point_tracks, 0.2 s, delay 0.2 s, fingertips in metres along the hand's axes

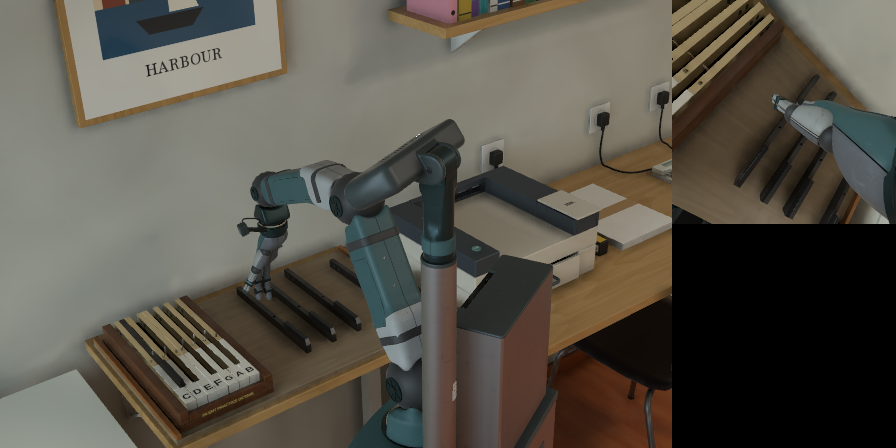R -124 150 2141, 36 93 -9, -39 23 89, 32, tips 69 88 86, 32 130 109, 6 139 115. Base. Camera 1233, -5 -88 -47
0: (259.2, 240.4, 2.152)
1: (282.4, 289.5, 2.118)
2: (274.4, 293.6, 2.164)
3 thumb: (0.069, 0.088, 0.086)
4 index: (0.032, 0.130, 0.109)
5 middle: (0.006, 0.139, 0.115)
base: (0.000, 0.000, 0.000)

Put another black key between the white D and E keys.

0: (259.3, 244.3, 2.157)
1: (282.4, 293.3, 2.123)
2: (274.4, 297.3, 2.170)
3 thumb: (0.070, 0.088, 0.086)
4 index: (0.032, 0.130, 0.110)
5 middle: (0.006, 0.140, 0.115)
